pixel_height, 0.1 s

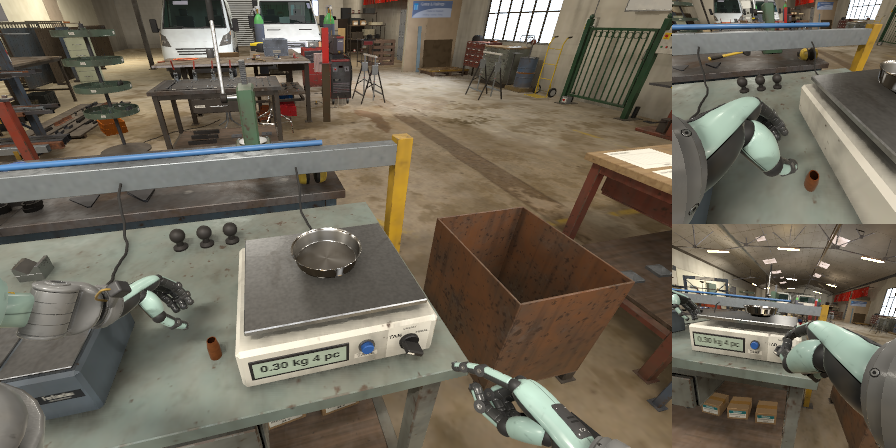R 198 483 245, -59 74 32, -7 -44 90, 0, tips 33 78 95, 29 110 121, 6 40 64, -10 38 59. L -300 478 435, 52 84 16, 26 2 -97, 42, tips 15 -19 124, 21 -75 125, 4 -75 125, -12 -76 122. Camera 578, 0 54 84, 100 1 0

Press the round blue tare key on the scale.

R444413060510491494501t500500500m500500500r500500500 L183325095492491496501t500500500i500500500m500500500r500500500
